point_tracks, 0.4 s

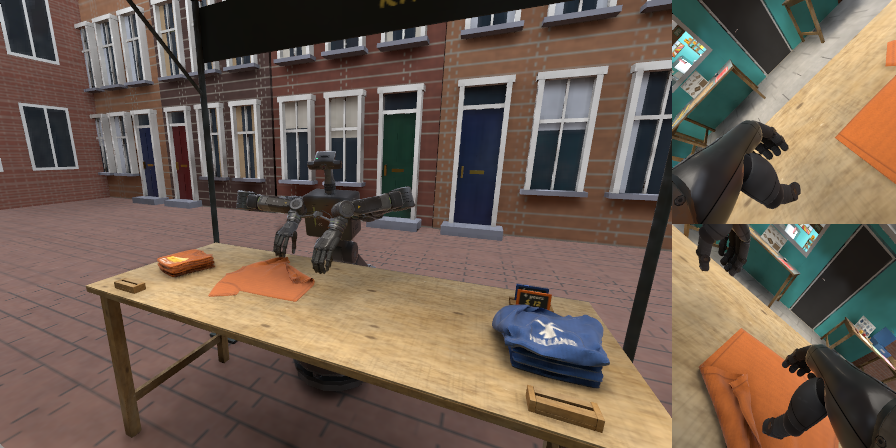R -210 126 1349, -5 100 8, -36 6 -93, 80, tips 15 -1 124, 21 94 125, 4 94 125, -12 95 122, -27 92 108. L -46 157 1121, 0 98 22, 57 -18 80, 49, tips 15 -15 124, 21 -79 125, 4 -79 125, -12 -80 121, -28 -82 109. Base. Camera 545, 0 -98 -22
0: (288.4, 224.6, 1.338)
1: (292.8, 250.1, 1.395)
2: (281.4, 253.4, 1.302)
3: (0.015, -0.001, 0.124)
4: (0.021, 0.094, 0.125)
5: (0.004, 0.094, 0.125)
6: (-0.012, 0.095, 0.122)
7: (-0.027, 0.092, 0.108)
10: (322.1, 234.2, 1.095)
11: (328.0, 263.1, 1.149)
12: (316.7, 268.7, 1.094)
13: (0.015, -0.015, 0.124)
14: (0.021, -0.079, 0.125)
15: (0.004, -0.079, 0.125)
16: (-0.012, -0.080, 0.121)
17: (-0.028, -0.082, 0.109)
base: (0.000, 0.000, 0.000)

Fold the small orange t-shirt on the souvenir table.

0: (291.6, 227.2, 1.329)
1: (296.1, 253.3, 1.380)
2: (282.4, 255.7, 1.295)
3: (0.015, 0.002, 0.124)
5: (0.004, 0.093, 0.125)
6: (-0.012, 0.094, 0.122)
7: (-0.027, 0.094, 0.107)
10: (322.2, 234.2, 1.095)
11: (328.1, 263.1, 1.149)
12: (316.7, 268.7, 1.094)
17: (-0.027, -0.082, 0.109)
